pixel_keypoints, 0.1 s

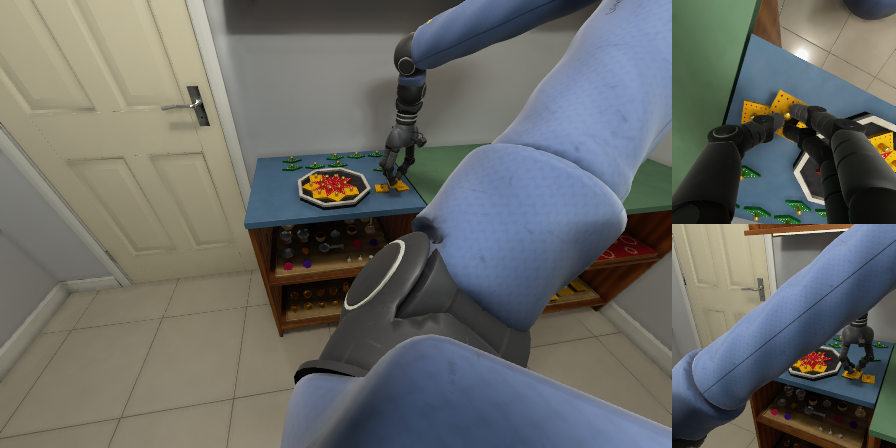R 207 -167 854, 0 77 64, -87 31 -38, 2, tips 0 -11 177, 15 17 179, -15 9 177. Base. Head -64 39. Camera 1271, 0 -77 -63

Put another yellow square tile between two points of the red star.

R551371520547421514544422521t500503499i500496499m500500500 B500500500
